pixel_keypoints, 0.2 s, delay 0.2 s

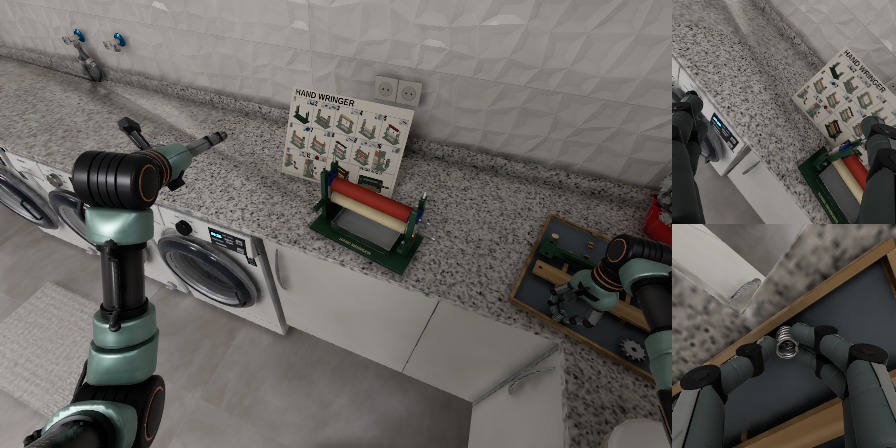R 554 216 757, -4 67 74, -33 -71 62, 12, tips 0 -14 146, 12 14 146, -12 16 147. L -287 -133 610, -7 -33 94, 87 -48 -11, 126, tips 0 75 145, 12 -74 147, -12 -74 147. Base. Head 0 49. Camera 757, 0 -66 -75

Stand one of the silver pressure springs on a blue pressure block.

R767579462735625472728614463t500507497i500496499m500493497 L325412500384369500323425500 B500500500 E499500
